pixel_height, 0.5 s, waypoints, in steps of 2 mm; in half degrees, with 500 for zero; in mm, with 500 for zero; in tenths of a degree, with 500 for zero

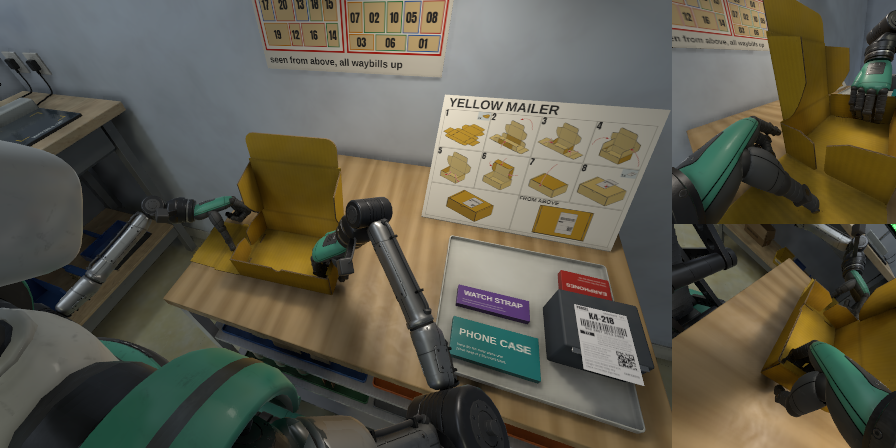R -51 589 380, 15 99 -5, -94 16 31, 17, tips 16 37 121, 23 68 125, 4 69 124, -12 69 121, -27 76 110. L -287 582 542, 62 75 -23, -69 39 -61, 75, tips 30 15 122, 15 -106 124, 6 -44 74, -10 -40 66, -21 -39 59. Base. Camera 1392, -7 73 68, 100 9 0

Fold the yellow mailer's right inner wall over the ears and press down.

R337276401500500500504t499498503i498500500m500503502r500502500l500494500 L249231397505501498502t470503496i500501500m500501500r500500500l500500499 B500500499
